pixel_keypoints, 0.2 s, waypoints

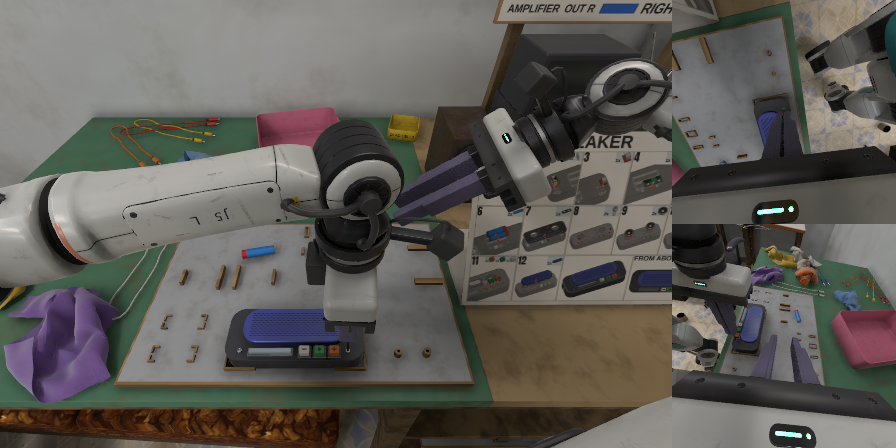R 96 -24 463, -77 41 49, 4 -73 68, 26. L 16 141 436, 0 71 71, -4 71 -71, 2. Base. Head -19 45. Camera 524, 0 -71 -71

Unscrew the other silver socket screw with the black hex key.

R649411500 L512578500513665505507648496 B500500500
